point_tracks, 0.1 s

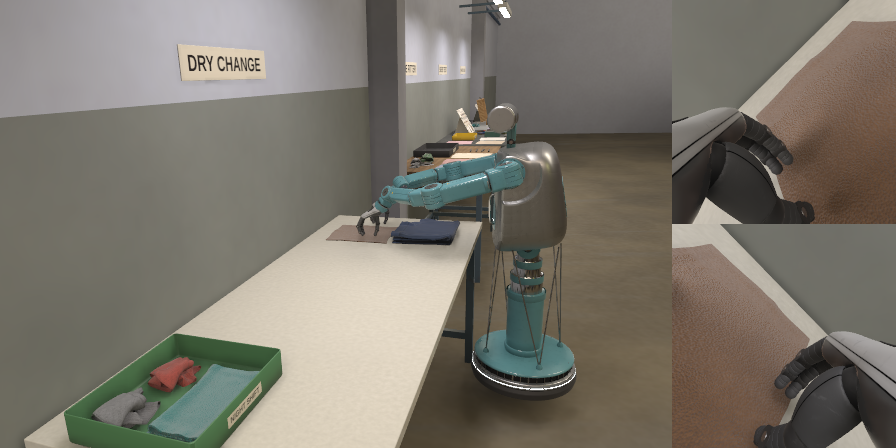R 223 -14 2677, 1 96 27, -95 -8 31, 42, tips 15 18 124, 21 76 125, 4 76 125. L 159 42 2484, 1 96 27, 95 8 -31, 42, tips 15 -18 124, 21 -75 125, 4 -76 125. Base. Camera 1539, -5 -96 -26
0: (378.7, 197.4, 2.645)
1: (384.3, 220.7, 2.668)
2: (372.5, 219.7, 2.687)
3: (0.015, 0.018, 0.124)
4: (0.021, 0.076, 0.125)
5: (0.004, 0.076, 0.125)
10: (368.4, 207.4, 2.452)
11: (374.6, 232.4, 2.475)
12: (362.0, 231.3, 2.494)
13: (0.015, -0.018, 0.124)
14: (0.021, -0.075, 0.125)
15: (0.004, -0.076, 0.125)
base: (0.000, 0.000, 0.000)

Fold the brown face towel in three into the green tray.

0: (378.1, 200.7, 2.650)
1: (383.9, 223.8, 2.673)
2: (372.0, 223.0, 2.692)
3: (0.015, 0.019, 0.124)
10: (368.0, 210.9, 2.456)
11: (374.5, 235.8, 2.479)
12: (361.8, 234.8, 2.499)
